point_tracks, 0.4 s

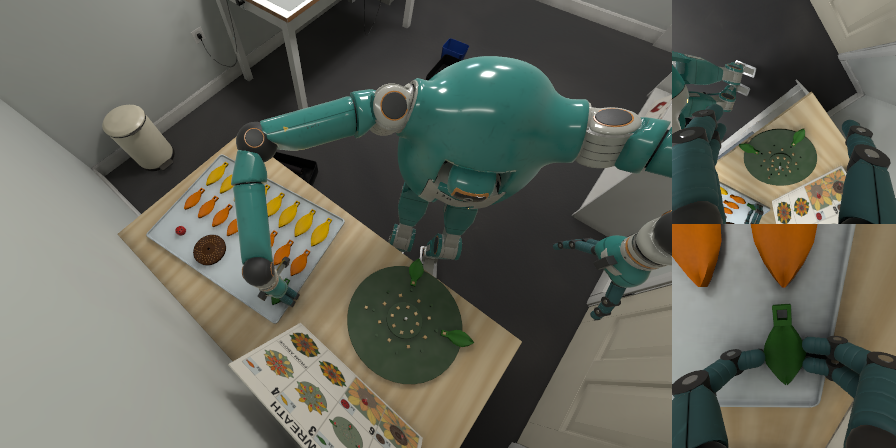R -170 210 936, 5 43 90, 88 41 -24, 36, tips 0 -27 129, 12 26 130, -12 26 130. L 507 112 643, 6 42 90, 13 89 -43, 126, tips 0 75 145, 12 -74 147, -12 -74 147. Base. Camera 1711, -5 -43 -90
0: (269.2, 282.3, 0.828)
1: (270.9, 288.1, 0.943)
2: (286.5, 296.8, 0.929)
3: (0.000, -0.027, 0.129)
4: (0.012, 0.026, 0.130)
5: (-0.012, 0.026, 0.130)
10: (625.0, 258.2, 0.534)
11: (596.8, 312.7, 0.611)
12: (563.6, 244.3, 0.674)
13: (0.000, 0.075, 0.145)
14: (0.012, -0.074, 0.147)
15: (-0.012, -0.074, 0.147)
base: (0.000, 0.000, 0.000)

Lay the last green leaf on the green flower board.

0: (269.3, 281.2, 0.811)
1: (273.3, 288.7, 0.924)
2: (284.5, 294.6, 0.915)
3: (0.000, -0.025, 0.129)
4: (0.012, 0.024, 0.130)
5: (-0.012, 0.024, 0.130)
10: (624.9, 258.3, 0.534)
11: (596.7, 312.8, 0.611)
12: (563.5, 244.4, 0.674)
